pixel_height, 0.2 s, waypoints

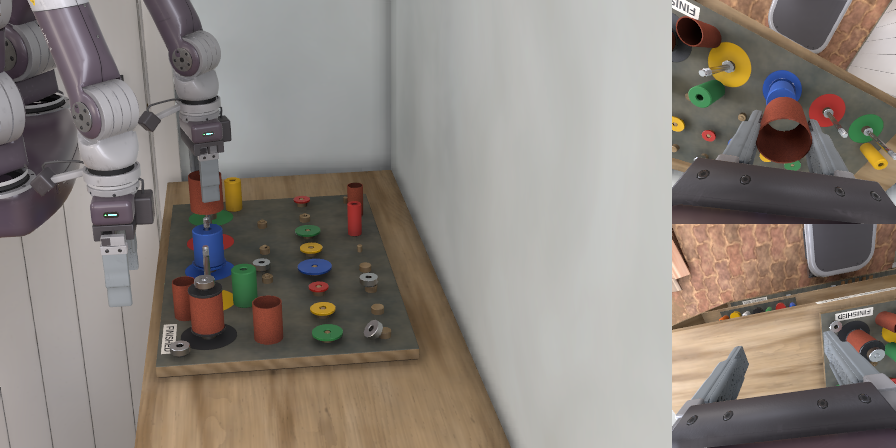R -285 593 1228, 0 100 0, -10 0 100, 94. L -228 630 1638, 0 100 1, -35 -1 94, 53. Base. Camera 798, -1 39 92, 100 2 0

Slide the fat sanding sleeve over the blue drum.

R123277205500500500500 L203190164499502500497 B500500500
